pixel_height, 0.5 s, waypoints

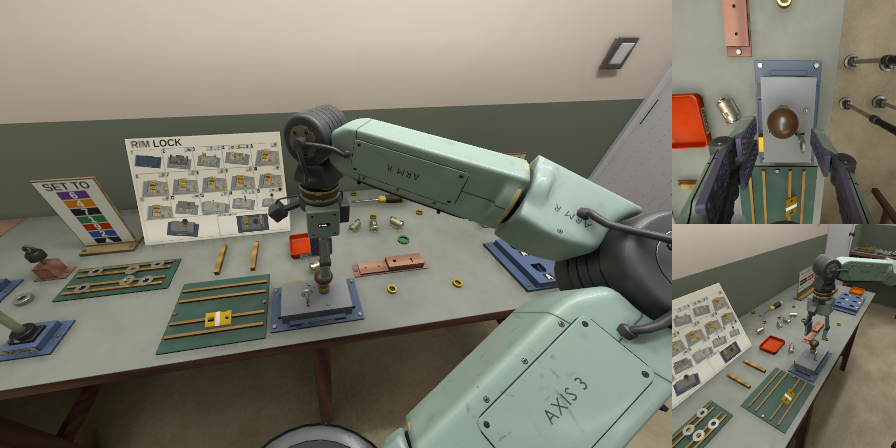R -26 352 337, 0 100 0, 16 0 -99, 54. Base. Camera 489, 0 61 79, 100 0 0

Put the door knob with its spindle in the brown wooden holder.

R322268107500500500496 B500500500
